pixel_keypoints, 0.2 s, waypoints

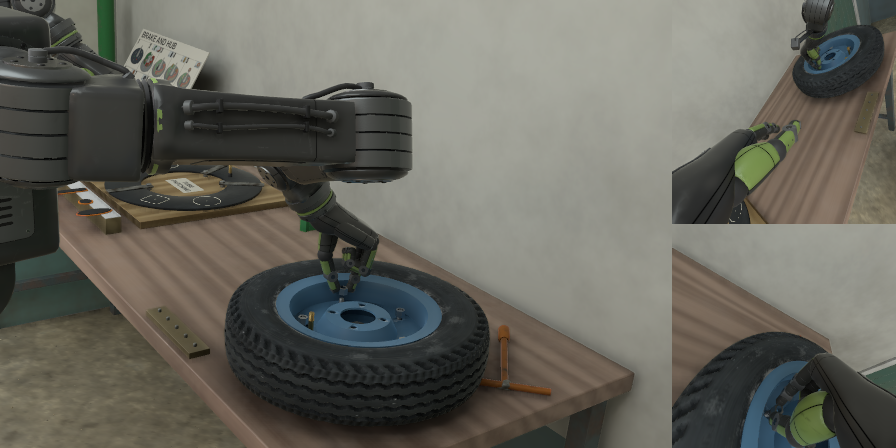R 12 89 1238, -7 94 34, 95 -4 31, 2, tips 16 34 124, 16 57 126, 7 45 64, -10 42 58, -22 41 52. L -391 -159 1385, -7 94 33, -100 -6 -2, 32, tips 68 -88 86, 32 -130 110, 5 -139 115, -21 -130 111, -46 -110 96. Base. Camera 607, 7 -94 -34

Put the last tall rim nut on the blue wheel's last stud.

R513485504500598504511597503t501508498i501492497m500500500r500499500l501499501 L263248500248355500281358500t500501500i500499499m500500501l500499499 B500499500
